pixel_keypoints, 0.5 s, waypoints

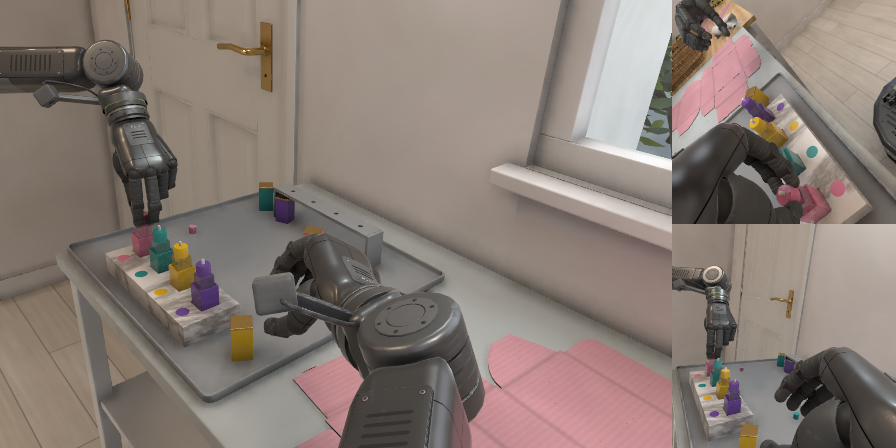R -56 75 551, -58 40 71, 12 -82 56, 36, tips 15 21 124, 21 72 125, 4 72 125, -12 73 122, -28 75 109. L -295 -14 839, -6 90 44, -59 -38 71, 10, tips 16 -34 123, 23 -59 125, 6 -61 124, -10 -43 56, -22 -42 51. Base. Camera 472, 5 -90 -44

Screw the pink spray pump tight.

R515548499438654497448572502t500500500i500500500m500500500r500500500l500500500 L297371499306477504306491495t500502500i500497500m500497500r500500500l500500500 B500500500
